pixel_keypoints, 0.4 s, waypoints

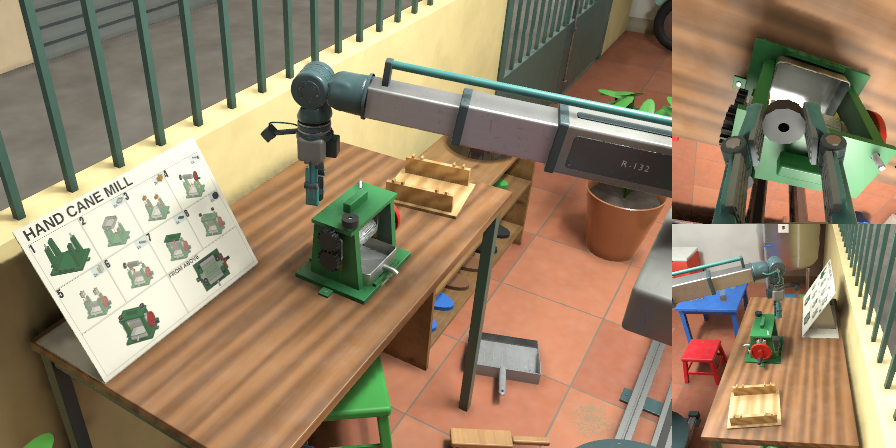R -42 -63 1359, 0 84 55, 23 -53 81, 31. Camera 883, 0 -84 -55

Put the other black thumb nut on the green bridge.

R512332525513420527509406521
